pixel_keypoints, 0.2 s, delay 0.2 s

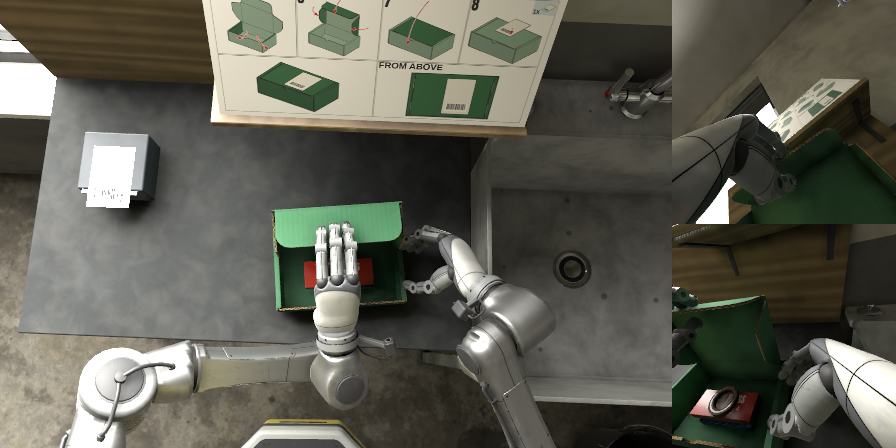R 128 71 1003, -67 18 71, 6 -95 30, 52, tips 13 17 134, 25 84 135, 6 85 135, -11 85 131. L 7 16 888, -7 -92 38, 1 38 93, 13, tips 16 -37 134, 25 -66 135, 6 -65 135, -12 -65 131. Base. Camera 1079, 1 -20 -98

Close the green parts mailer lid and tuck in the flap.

R626545506570582509571536504t501508500i499501500m499500500r499500500 L510626466504534502504506483t498510501i498484499m500483500r501487500 B500500500
